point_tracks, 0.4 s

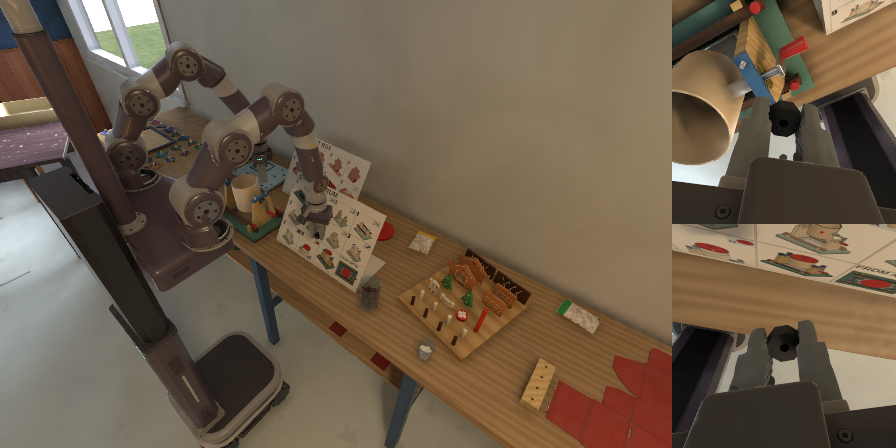R -63 36 1194, 0 76 65, 95 20 -23, 22. L -278 -177 1311, 0 76 65, 21 64 -74, 22. Base. Camera 993, 0 -76 -65
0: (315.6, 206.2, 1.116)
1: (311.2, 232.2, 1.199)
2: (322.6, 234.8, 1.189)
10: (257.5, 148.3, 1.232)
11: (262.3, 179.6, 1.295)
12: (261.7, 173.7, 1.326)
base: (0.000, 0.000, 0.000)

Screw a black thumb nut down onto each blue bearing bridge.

0: (316.0, 206.4, 1.116)
1: (314.4, 233.0, 1.196)
2: (319.8, 234.3, 1.192)
10: (257.8, 148.4, 1.232)
11: (262.4, 178.2, 1.303)
12: (262.1, 175.3, 1.318)
base: (-0.006, 0.077, 0.000)
